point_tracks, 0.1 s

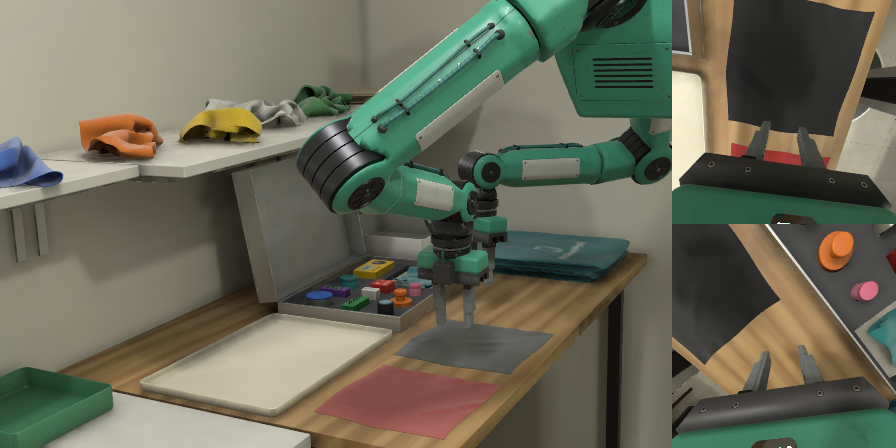R 282 101 1861, 1 98 18, -49 -15 86, 40. L 203 161 1614, 7 96 28, 85 9 -52, 40. Base. Camera 585, -4 -98 -21
0: (479.3, 214.1, 1.839)
1: (487.9, 277.2, 1.835)
2: (469.1, 271.2, 1.886)
10: (451.2, 250.8, 1.581)
11: (470.2, 320.0, 1.598)
12: (438.1, 315.1, 1.630)
base: (0.000, 0.000, 0.000)

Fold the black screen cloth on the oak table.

0: (483.4, 219.6, 1.807)
1: (494.4, 283.6, 1.803)
2: (471.4, 278.5, 1.849)
